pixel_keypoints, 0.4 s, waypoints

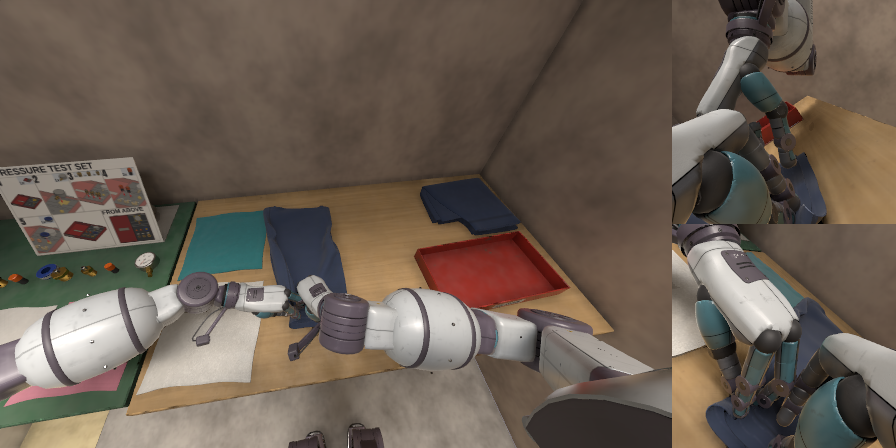R -60 233 637, -2 62 79, -44 -71 55, 3, tips 21 41 153, 24 76 155, 9 54 93. L -116 250 652, 47 52 72, -88 38 30, 0, tips 19 -50 153, 30 -60 154, 6 -62 154. Base. Camera 696, 0 -64 -77

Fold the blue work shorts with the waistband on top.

R475599500479629500476618500t500500500i500500500m500500500 L430613506t504484494i499509497m500504498 B500500500
